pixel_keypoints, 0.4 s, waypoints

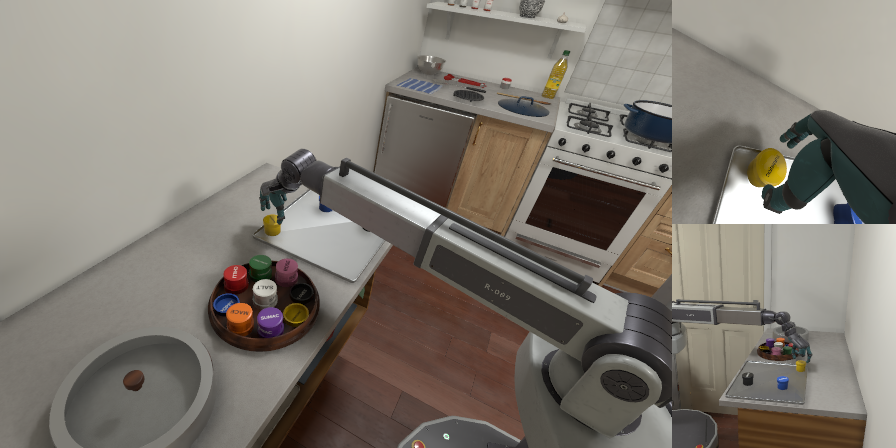R -185 -33 1073, -9 80 60, -60 -52 61, 64, tips 15 8 122, 23 88 123, 6 87 123, -9 32 79, -18 32 70. Camera 1565, 9 -80 -60

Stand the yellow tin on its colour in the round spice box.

R435438513444503510429479514t500500500i500500500m500500500r500500500l500500500
